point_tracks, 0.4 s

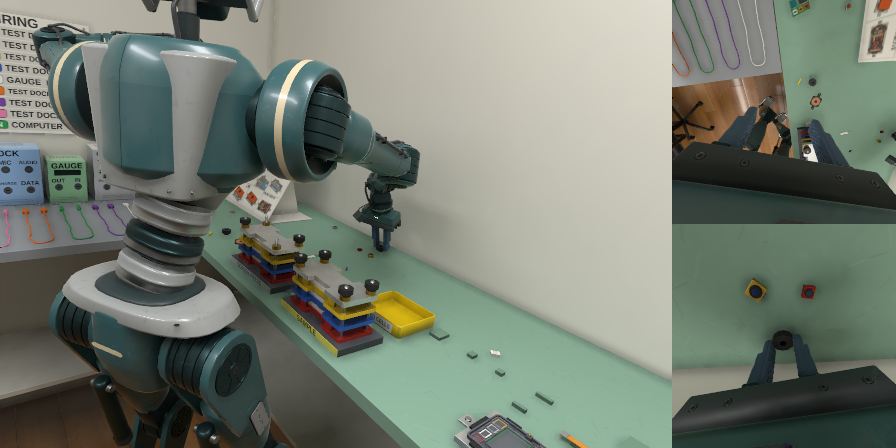R 139 63 1318, 7 86 50, -77 -27 58, 26. L -394 -256 1174, -11 95 30, 95 2 30, 72. Base. Camera 1269, 11 -95 -29
0: (379.8, 209.1, 1.258)
1: (386.8, 245.8, 1.305)
2: (374.3, 241.3, 1.332)
10: (191.2, 83.4, 1.138)
11: (208.4, 130.7, 1.188)
12: (172.7, 128.0, 1.160)
base: (0.000, 0.000, 0.000)

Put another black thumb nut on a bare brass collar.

0: (371.3, 193.4, 1.226)
1: (373.8, 230.2, 1.282)
2: (367.8, 228.6, 1.291)
